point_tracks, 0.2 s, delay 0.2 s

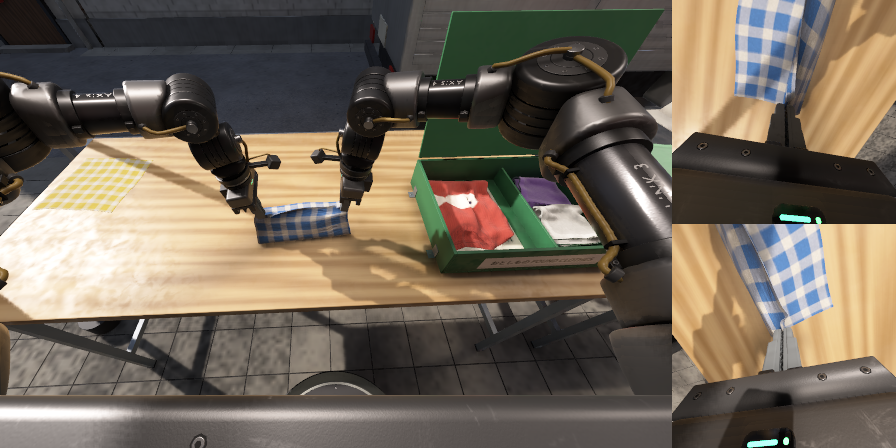R 23 -48 647, -14 56 82, 5 -82 57, 2. L -193 -29 634, 14 55 82, 13 81 -57, 2. Base. Head 0 52. Camera 1374, 0 -62 -79
0: (352.9, 170.7, 0.549)
1: (343.6, 207.8, 0.641)
2: (343.8, 201.3, 0.653)
10: (237.3, 178.7, 0.535)
11: (258.8, 215.1, 0.628)
12: (259.1, 208.4, 0.640)
base: (0.000, 0.000, 0.000)
head: (0.000, 0.908)

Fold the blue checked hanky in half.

0: (349.1, 168.7, 0.591)
1: (340.4, 203.8, 0.682)
2: (342.4, 197.7, 0.696)
10: (242.6, 176.3, 0.576)
11: (262.5, 210.8, 0.669)
12: (261.1, 204.7, 0.681)
